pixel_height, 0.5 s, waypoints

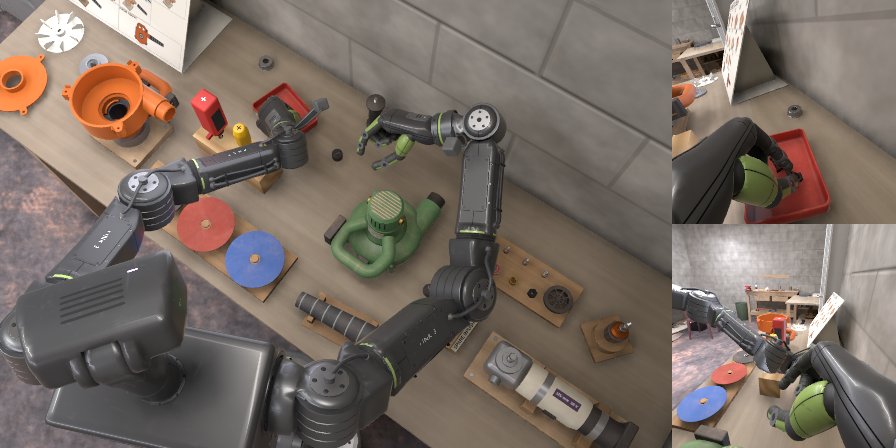R 8 1141 569, -62 71 -33, -70 -31 64, 12, tips 15 28 124, 15 66 125, 7 44 74, -10 40 66, -22 39 60. L -164 1323 771, 23 87 43, 70 15 -70, 0, tips 17 -36 124, 17 -57 126, 6 -45 63, -10 -43 56, -22 -42 51. Base. Camera 1363, -5 93 36, 100 5 0

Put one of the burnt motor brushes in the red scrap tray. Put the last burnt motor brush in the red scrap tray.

R369156222500500500499t500499500i500500500m500500500r500500500l500500499 L291114036500500500505t500504500i499495501m500501501r500500500l500500500 B500500500
